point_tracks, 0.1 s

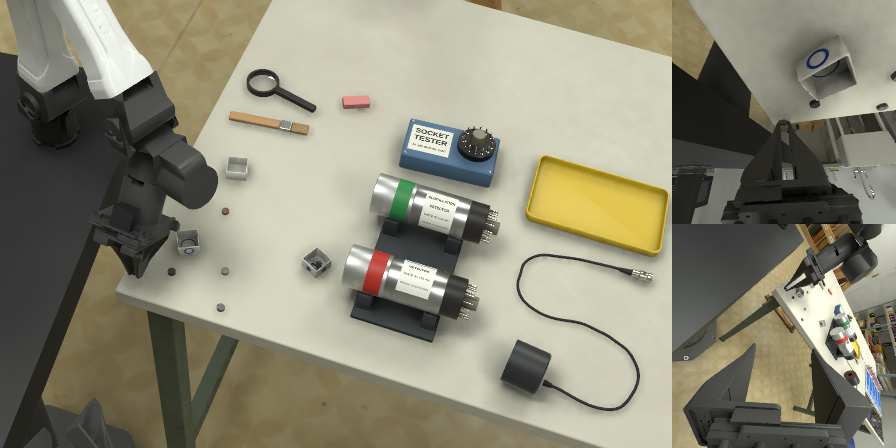R -293 217 1106, 20 -33 92, 80 -49 -35, 75. L -268 60 1363, -30 90 32, 91 37 -18, 10. Camera 1175, 7 -59 -81
0: (12.3, 484.1, 0.995)
1: (36.4, 439.5, 1.122)
2: (97.6, 402.7, 1.089)
10: (157.6, 186.2, 1.324)
11: (145.9, 271.6, 1.360)
12: (126.3, 263.2, 1.365)

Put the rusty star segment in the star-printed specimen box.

0: (12.3, 484.2, 0.995)
1: (36.4, 439.6, 1.122)
2: (97.6, 402.8, 1.089)
10: (165.7, 175.2, 1.310)
11: (159.1, 262.3, 1.346)
12: (140.0, 256.6, 1.349)
